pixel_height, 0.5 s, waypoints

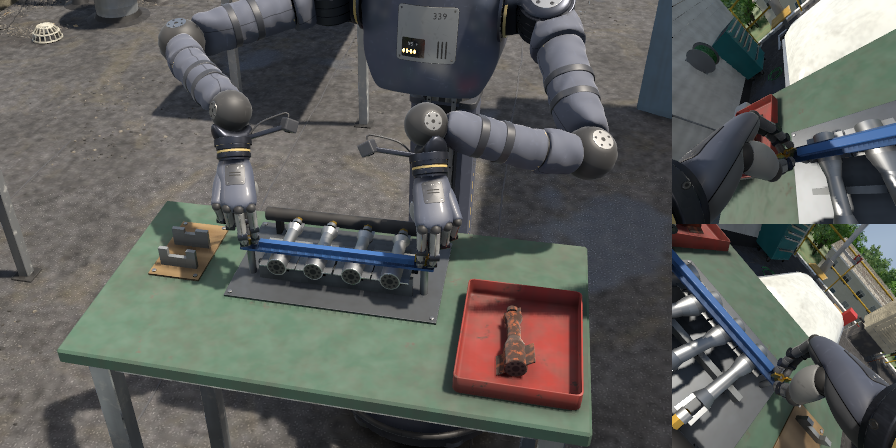R -183 825 1139, 0 100 0, 7 0 -100, 9, tips 15 33 125, 24 56 125, 6 60 125, -10 42 56, -22 42 51. L 123 826 1065, 0 100 0, -8 0 100, 10, tips 15 -34 125, 24 -58 126, 6 -59 126, -10 -43 56, -22 -41 51. Base. Camera 908, -2 58 82, 100 3 0

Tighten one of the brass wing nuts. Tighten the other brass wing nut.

R247237080523517499531t500486499i500519500m500515500r500498506l501497506 L424258080524517499530t500514500i500484500m500485500r500504507l501502505 B500500500
